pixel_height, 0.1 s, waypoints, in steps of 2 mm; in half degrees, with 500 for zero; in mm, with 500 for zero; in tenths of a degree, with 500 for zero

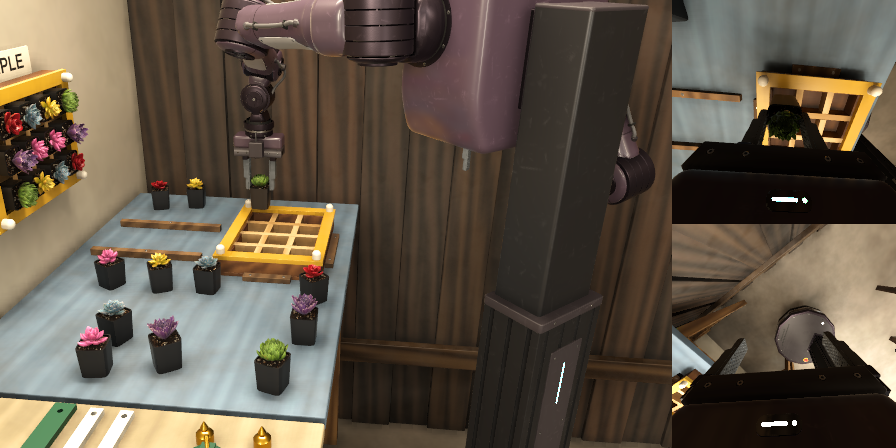R 372 439 1356, 0 100 0, 84 0 -55, 110. L -169 488 1364, 0 100 0, 100 0 -9, 45. Base. Camera 1411, 1 40 92, 100 -2 0

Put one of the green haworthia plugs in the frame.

R490169486500500500500 L259197444500500500497 B501500500
